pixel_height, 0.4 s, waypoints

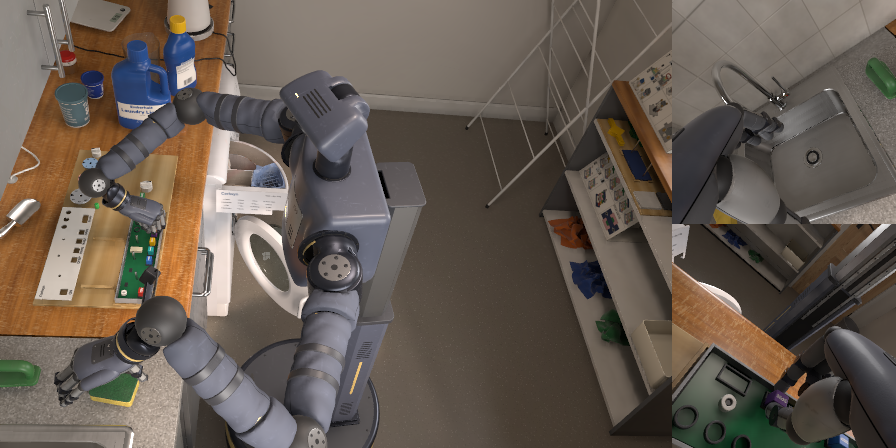R -313 1386 1112, 11 99 -2, 99 -11 6, 3, tips 15 33 124, 16 59 126, 6 44 72, -10 40 64, -21 39 58. L -253 1029 496, 0 100 0, 99 0 17, 96, tips 15 12 123, 21 -106 124, 4 -106 125, -13 -107 122, -28 -104 102. Base. Camera 1431, 10 76 65, 99 -13 0

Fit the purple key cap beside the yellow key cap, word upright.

R153228045500500500505t500496500i499504500m500500501r500500501l500500500 L104379402 B500500500
